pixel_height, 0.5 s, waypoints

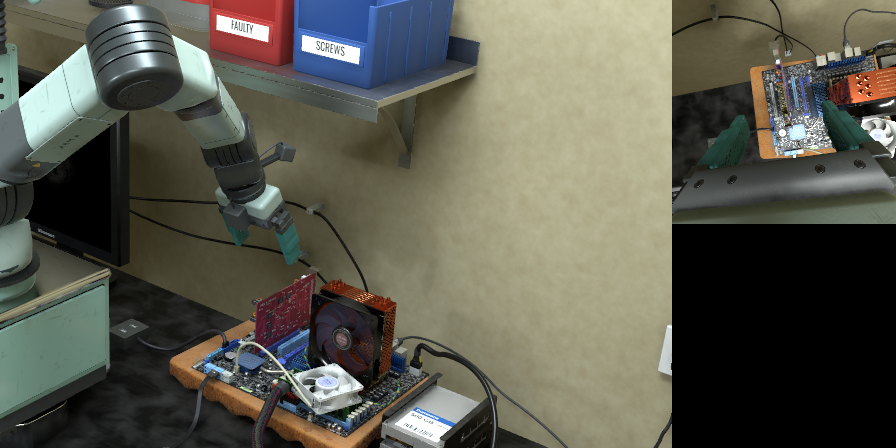R -61 722 1623, 27 89 37, 81 0 -58, 94. Camera 961, 3 39 92, 100 -7 0

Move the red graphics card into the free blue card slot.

done
